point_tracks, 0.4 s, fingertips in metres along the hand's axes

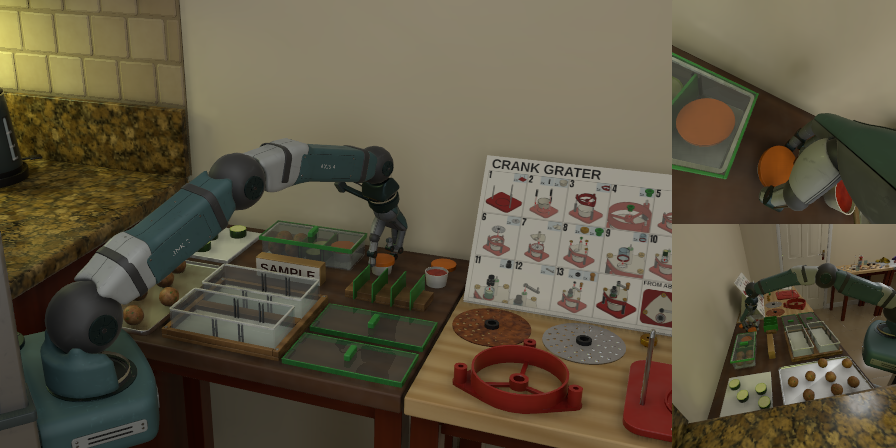R 101 79 1851, -20 97 16, 67 2 74, 31, tips 15 13 124, 15 75 125, 6 44 72. Base. Camera 797, -1 -93 -38
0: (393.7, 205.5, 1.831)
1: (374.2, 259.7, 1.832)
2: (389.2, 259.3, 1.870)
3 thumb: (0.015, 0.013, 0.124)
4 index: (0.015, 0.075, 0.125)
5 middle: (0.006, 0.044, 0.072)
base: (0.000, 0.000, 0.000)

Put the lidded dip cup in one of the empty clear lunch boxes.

0: (394.0, 186.6, 1.815)
1: (376.6, 241.3, 1.821)
2: (387.3, 241.3, 1.848)
3 thumb: (0.016, 0.022, 0.124)
4 index: (0.016, 0.067, 0.124)
5 middle: (0.006, 0.044, 0.068)
